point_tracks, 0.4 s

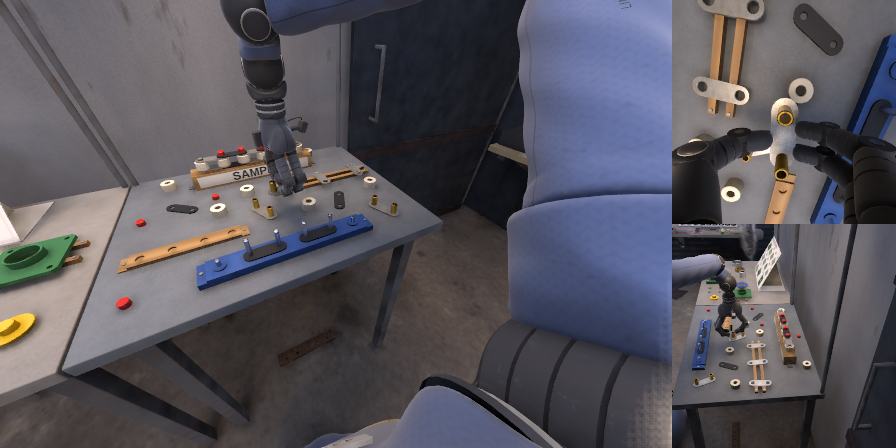R -136 -97 594, 0 76 65, 60 52 -61, 24, tips 0 -25 159, 15 22 161, -15 22 160. Base. Camera 383, 0 -77 -64
0: (275.8, 141.4, 0.516)
1: (279.9, 183.0, 0.607)
2: (287.6, 190.0, 0.581)
3: (0.000, -0.025, 0.159)
4: (0.015, 0.022, 0.161)
5: (-0.015, 0.022, 0.160)
base: (0.000, 0.000, 0.000)

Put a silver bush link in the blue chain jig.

0: (243.9, 154.1, 0.439)
1: (255.4, 201.3, 0.525)
2: (259.3, 207.6, 0.506)
3: (0.000, -0.016, 0.154)
4: (0.015, 0.014, 0.158)
5: (-0.015, 0.015, 0.157)
